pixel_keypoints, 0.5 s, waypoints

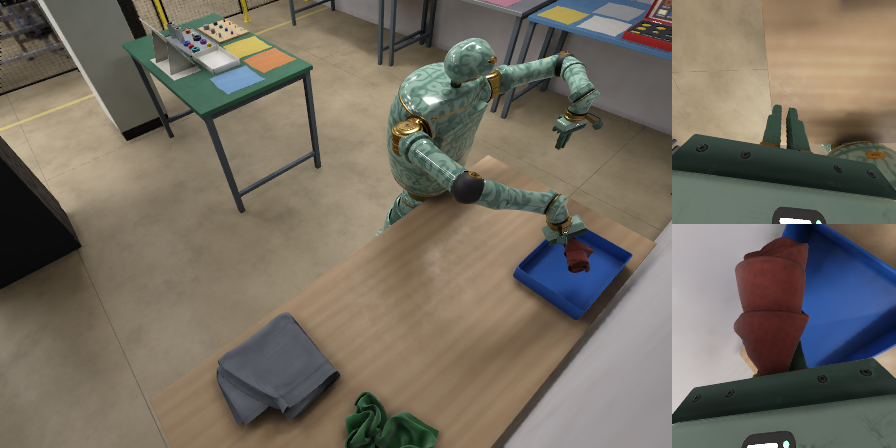R 780 87 1227, 58 70 41, -80 39 45, 10. L 866 -304 1440, 7 65 75, -90 36 -23, 9. Base. Camera 1975, -6 -66 -75

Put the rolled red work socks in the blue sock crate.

R720533557734562561728564558 L734341500718384499726379501 B500500500
